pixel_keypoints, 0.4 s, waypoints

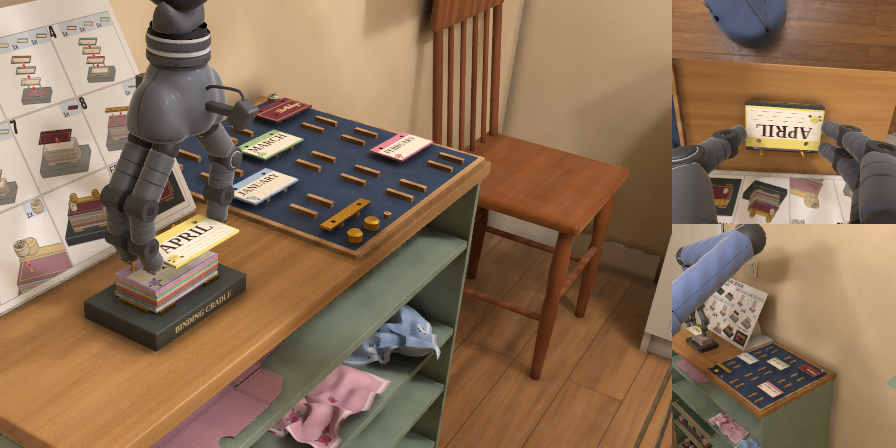R -161 3 930, -7 88 46, -53 36 -77, 95, tips 0 -60 177, 15 58 178, -15 57 178. Camera 1346, 7 -88 -46

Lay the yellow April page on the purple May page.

R341339502372476496308530508t500509500i500493500m500493500
